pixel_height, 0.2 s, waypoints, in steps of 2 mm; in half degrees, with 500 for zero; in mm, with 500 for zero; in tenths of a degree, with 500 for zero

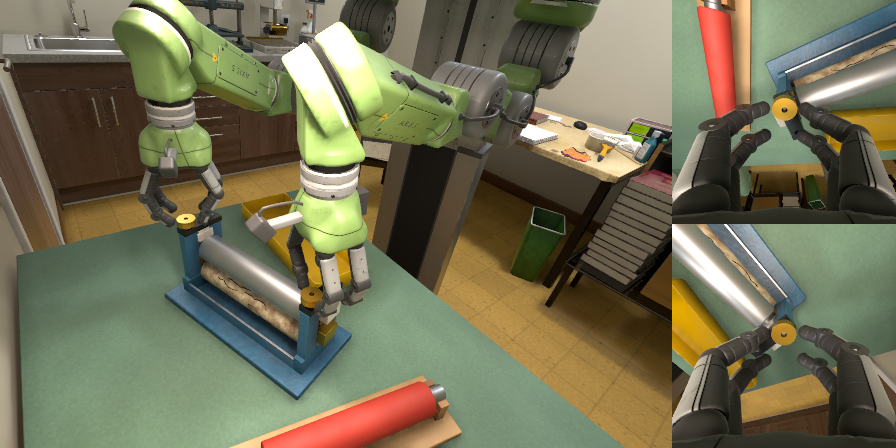R -205 318 487, -2 100 7, -97 0 -26, 32, tips 18 -23 147, 18 24 147, -18 24 146, -18 -24 146. L 20 319 337, 6 100 3, -51 0 86, 31, tips 18 24 146, 18 -24 146, -18 -23 147, -18 24 146. Base. Camera 1336, 6 54 84, 99 -11 0

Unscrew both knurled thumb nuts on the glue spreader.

R185210509500495500489t500506500i500494500m500496500r500505500 L324287509500496500492t500496500i500505500m500505500r500495500 B500500500
